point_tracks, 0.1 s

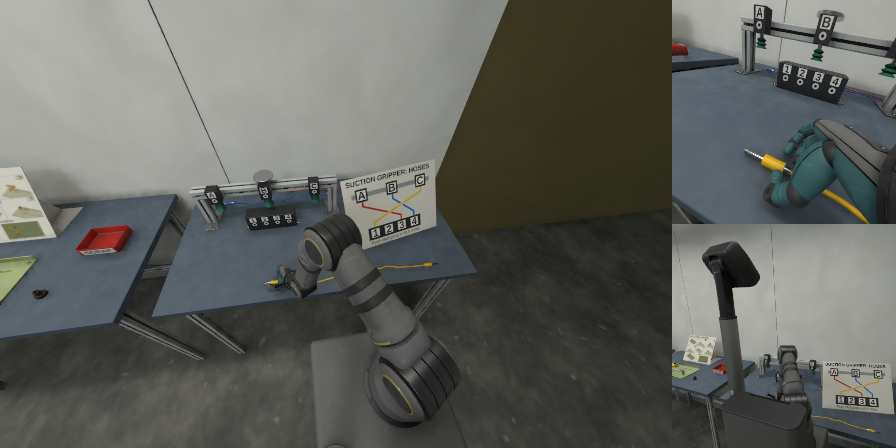R -224 215 840, -55 61 57, -14 -74 66, 15, tips 14 20 91, 14 59 92, 5 37 63. Base. Head -9 49. Camera 783, 0 -66 -75
0: (289.1, 264.1, 0.772)
1: (275.0, 284.6, 0.829)
2: (275.4, 276.1, 0.852)
3: (0.014, 0.020, 0.091)
4: (0.014, 0.059, 0.092)
5: (0.005, 0.037, 0.063)
base: (0.000, 0.000, 0.000)
head: (-0.150, 0.850)

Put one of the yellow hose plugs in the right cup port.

0: (287.5, 266.2, 0.780)
1: (273.7, 286.3, 0.836)
2: (274.0, 277.8, 0.859)
5: (0.005, 0.037, 0.062)
